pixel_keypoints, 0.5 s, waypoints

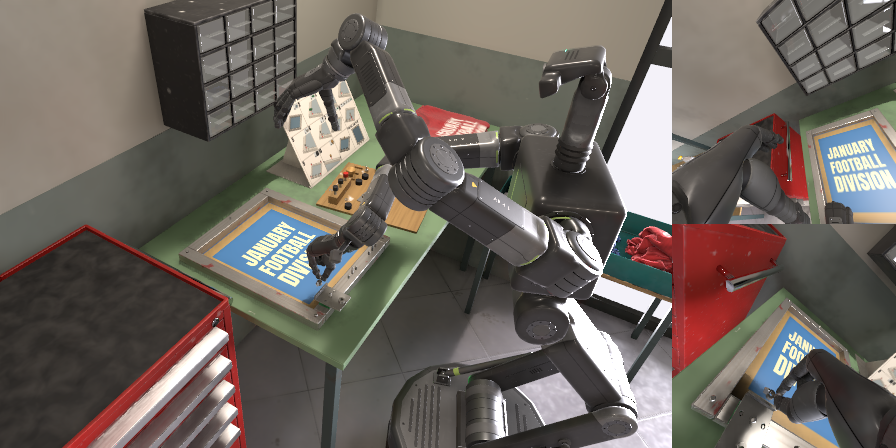R -38 129 1281, -4 79 61, -86 -35 38, 0, tips 15 39 124, 16 53 125, 6 45 63, -10 43 56, -22 42 51. L -59 -218 1088, -5 79 62, 98 15 -12, 96, tips 15 12 123, 21 -106 124, 4 -106 125, -13 -107 122, -28 -104 102. Base. Camera 975, 5 -79 -61

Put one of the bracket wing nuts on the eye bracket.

R494526495496584494487578496t502508497i501493498m500499500r500499500l501500500 B500500500
